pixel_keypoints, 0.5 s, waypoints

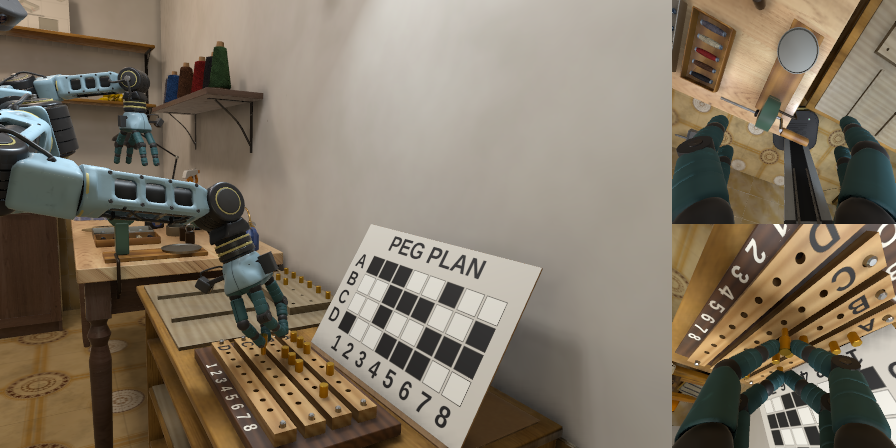R -104 176 748, 39 92 4, 23 -14 96, 8, tips 19 -11 131, 19 13 131, -19 6 129, -19 -6 129. L -573 -182 1326, -4 99 15, 84 12 -54, 112, tips 19 66 131, 19 -66 131, -19 -66 131, -19 66 131. Base. Camera 383, 4 -99 -15

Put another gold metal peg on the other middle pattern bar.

R406565500433670505437662495t500509496i498485494m500493497r500508497 L300340500 B500500500
